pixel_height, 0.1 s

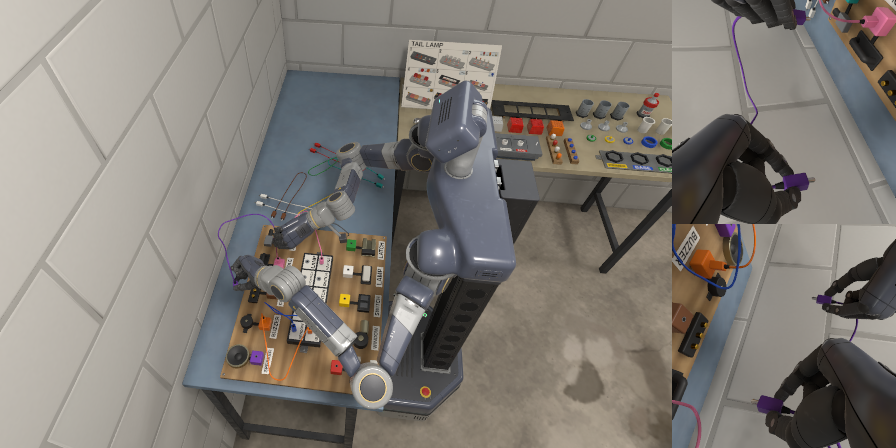R -184 1079 778, -72 59 35, -49 -8 -87, 3, tips 16 33 124, 16 58 125, 6 45 63, -10 43 56, -22 42 51. L -276 1037 598, -73 67 -12, 16 0 -99, 2, tips 15 -34 124, 16 -57 126, 6 -45 63, -10 -42 56, -22 -42 51. Base. Camera 1289, 0 79 61, 100 0 0

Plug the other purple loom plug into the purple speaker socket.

R276238210500500500497t501507499i501493498m500500501r500500500l501499500 L236282252500500500498t502481493i503518493m500500500r500500500l500500500 B500500501
